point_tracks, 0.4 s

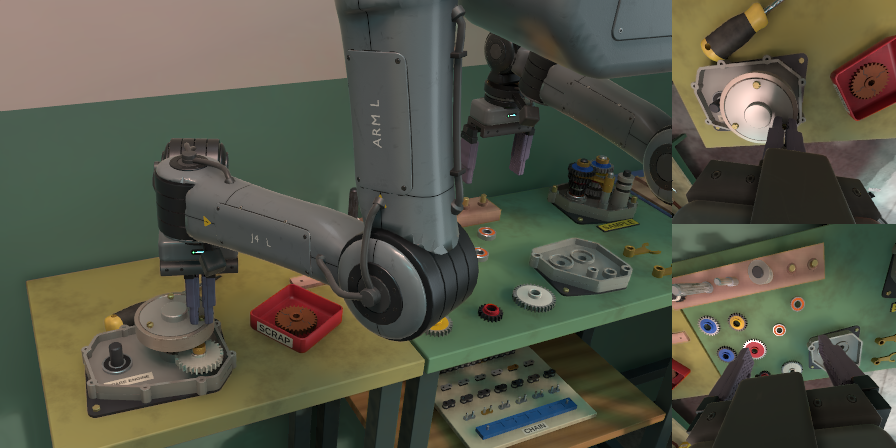R 263 -92 1249, -6 87 50, 91 -16 38, 94. L -177 115 974, -6 86 50, 98 -3 17, 7. Base. Camera 682, 5 -87 -50
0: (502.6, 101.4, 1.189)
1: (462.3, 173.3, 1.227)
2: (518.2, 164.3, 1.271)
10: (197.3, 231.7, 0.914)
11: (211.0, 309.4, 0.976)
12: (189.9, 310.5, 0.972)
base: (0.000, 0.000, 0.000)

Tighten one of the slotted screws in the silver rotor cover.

0: (502.9, 101.6, 1.189)
1: (462.5, 173.5, 1.227)
2: (518.5, 164.5, 1.270)
10: (198.3, 232.3, 0.913)
11: (206.4, 313.9, 0.968)
12: (196.2, 307.2, 0.979)
